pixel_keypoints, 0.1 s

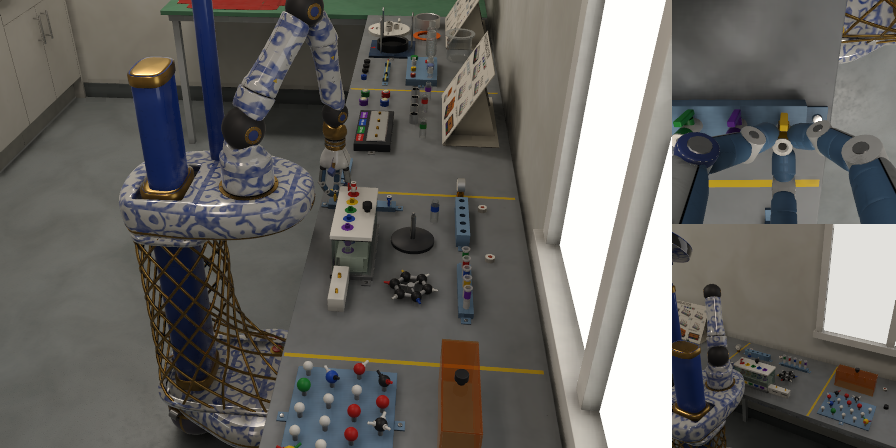R -2 -97 2180, 0 84 55, -81 -32 50, 8, tips 0 -13 146, 10 6 146, -11 6 146. Base. Camera 1173, -1 -83 -55

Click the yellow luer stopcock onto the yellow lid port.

R499381483502438485498435483t500509496i489493493m512493493 B500500500
